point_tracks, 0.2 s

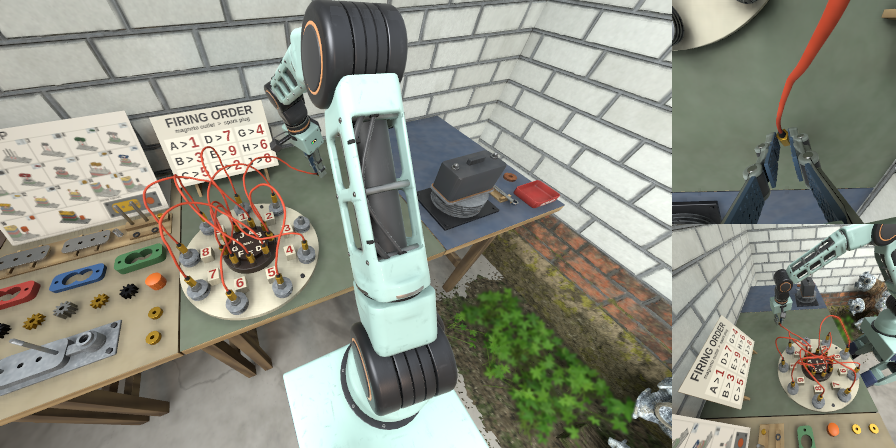R -57 -180 799, 22 44 87, -69 -56 46, 16. Base. Camera 587, 0 -65 -76
0: (305.8, 141.9, 0.695)
1: (321.3, 171.1, 0.791)
2: (314.3, 166.1, 0.807)
base: (0.000, 0.000, 0.000)

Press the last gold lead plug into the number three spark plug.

0: (310.8, 139.5, 0.668)
1: (317.9, 174.6, 0.758)
2: (314.2, 171.4, 0.768)
